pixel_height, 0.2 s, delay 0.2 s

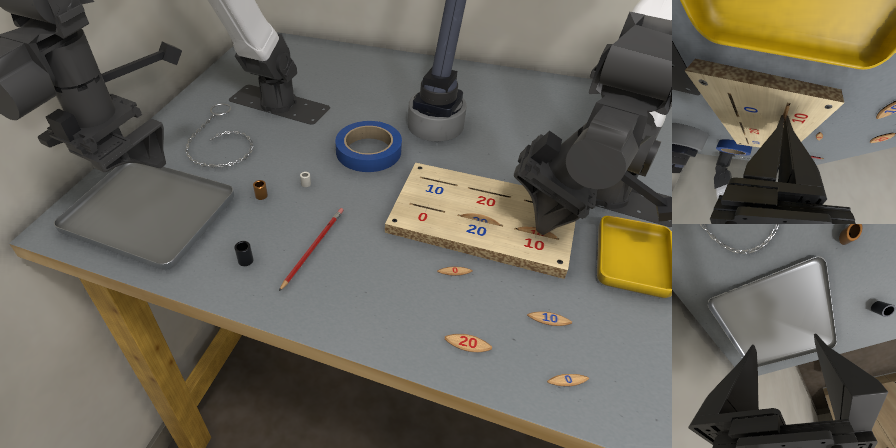R -298 452 620, 1 100 3, 85 1 -53, 75. L 260 533 524, -43 88 19, -39 1 -92, 3. Camera 568, -3 70 71, 100 5 0

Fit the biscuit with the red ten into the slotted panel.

R140151115 L545227033500500499515
